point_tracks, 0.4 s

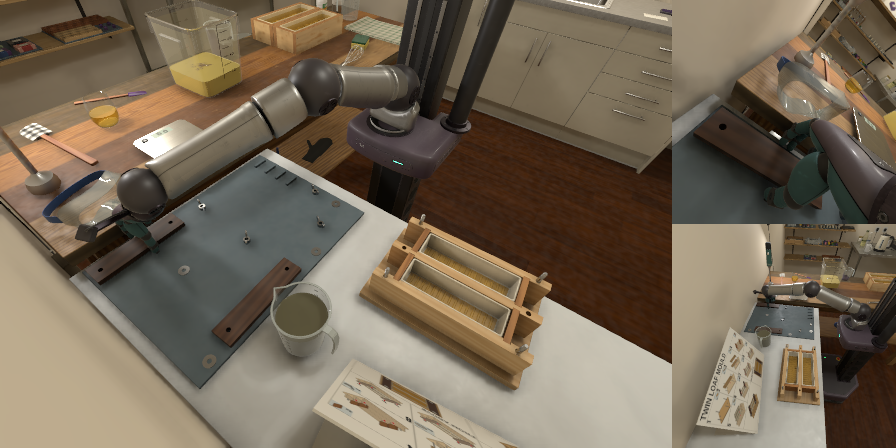R -437 35 734, -6 65 75, -81 -47 35, 64, tips 15 7 125, 24 85 126, 6 86 126, -10 41 66, -21 39 60. Base. Camera 625, 5 -65 -76
0: (118.9, 201.1, 0.643)
1: (153.8, 247.6, 0.719)
2: (131.8, 229.5, 0.749)
3: (0.015, 0.007, 0.125)
4: (0.024, 0.085, 0.126)
5: (0.006, 0.086, 0.126)
6: (-0.010, 0.041, 0.066)
7: (-0.021, 0.039, 0.060)
base: (0.000, 0.000, 0.000)

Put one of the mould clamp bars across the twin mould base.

0: (119.0, 201.3, 0.644)
1: (152.5, 246.6, 0.721)
2: (133.1, 230.6, 0.747)
3: (0.015, 0.013, 0.125)
4: (0.024, 0.078, 0.126)
5: (0.006, 0.078, 0.125)
6: (-0.010, 0.040, 0.066)
